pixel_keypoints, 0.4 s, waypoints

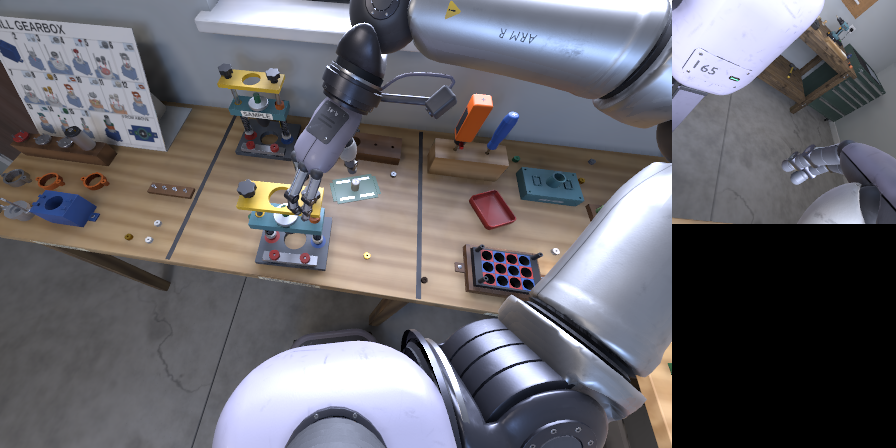R -11 -48 362, 0 46 89, -70 64 -33, 81, tips 12 -10 103, 20 89 104, 5 89 105, -8 34 55. Base. Head -6 63. Camera 614, 0 -45 -89

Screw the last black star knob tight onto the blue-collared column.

R491340474517415485468485479t500500500i500500500m500500500r499500499 B500500500 E500499
